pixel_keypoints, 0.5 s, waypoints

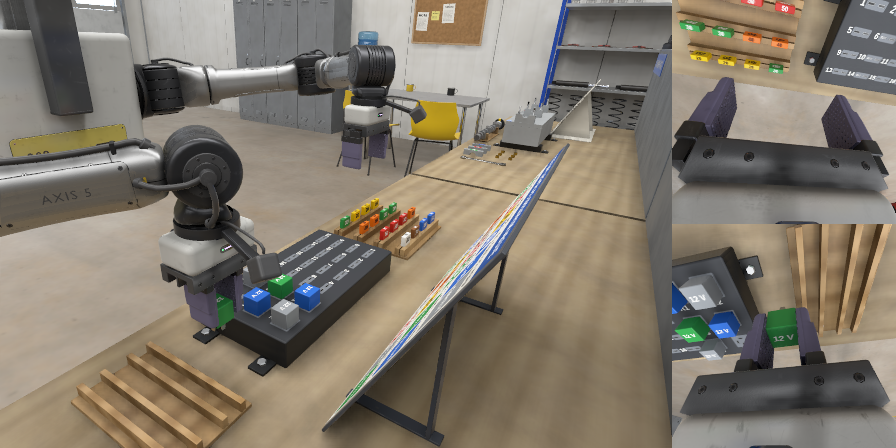R -144 98 495, -3 91 41, -54 33 -78, 27. L 59 -138 843, -3 91 41, -55 32 -77, 94. Base. Camera 409, 3 -91 -41

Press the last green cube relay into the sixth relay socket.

R385451701397564659386572706 L532307500 B500500500
